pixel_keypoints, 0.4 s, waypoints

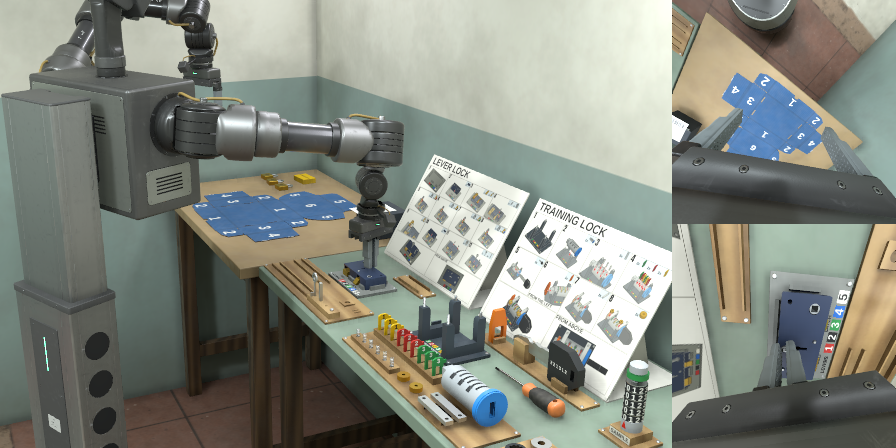R 87 96 2134, 0 95 31, -73 22 -65, 8. L -379 -327 2430, 0 95 31, -77 -20 61, 110. Base. Camera 1609, 0 -95 -31

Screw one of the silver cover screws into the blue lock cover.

R534488500537556495529555505 L365266500
